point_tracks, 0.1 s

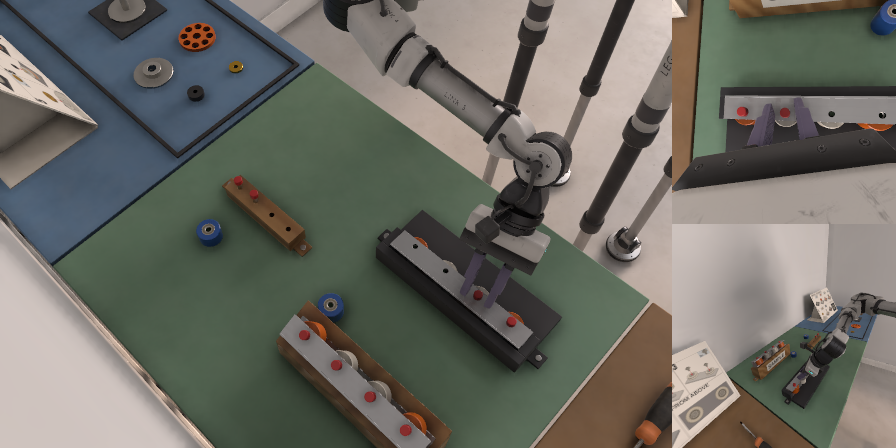R 212 102 1004, -28 84 47, -85 -45 29, 28. Base. Camera 986, -4 -51 -86
0: (510.6, 223.6, 0.949)
1: (492.9, 299.3, 0.997)
2: (463.3, 283.8, 1.012)
base: (0.000, 0.000, 0.000)

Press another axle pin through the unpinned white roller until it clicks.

0: (503.4, 210.7, 0.940)
1: (484.9, 287.2, 0.990)
2: (455.6, 271.1, 1.005)
